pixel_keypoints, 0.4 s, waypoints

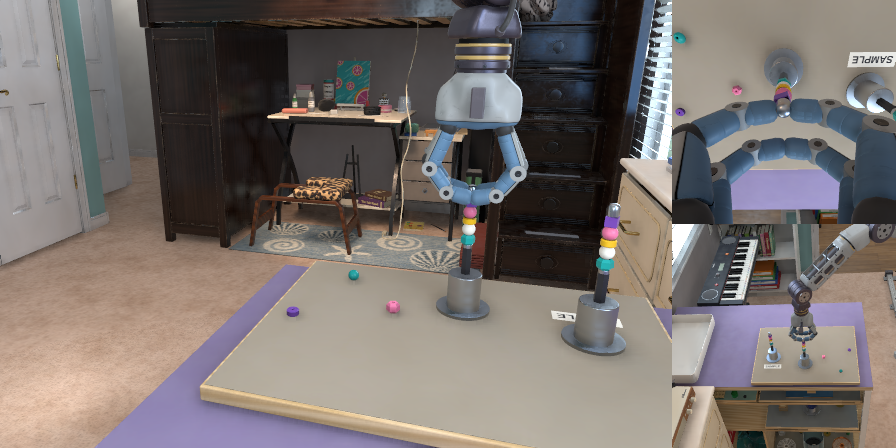R 160 -26 636, 0 95 30, 96 8 -26, 7, tips 18 -11 130, 18 12 130, -18 6 130, -18 -6 129. Base. Camera 334, 0 -95 -30

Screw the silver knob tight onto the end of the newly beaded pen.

R627312518615461525624466508t500506497i500492496m500494496r500507497 B500500500
